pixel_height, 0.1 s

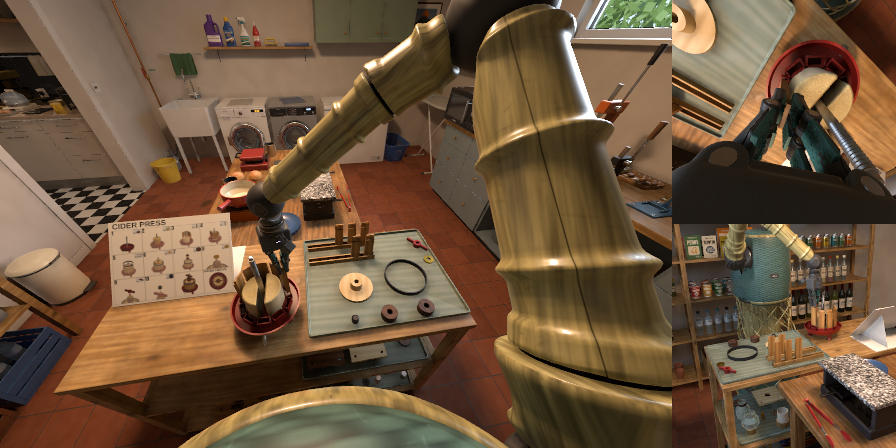R -166 527 439, -1 100 0, -89 -1 -46, 8. Base. Head -8 40. Camera 743, 0 64 77, 100 0 0

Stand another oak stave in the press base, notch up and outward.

R280264214500500500492 B500500500 E501500
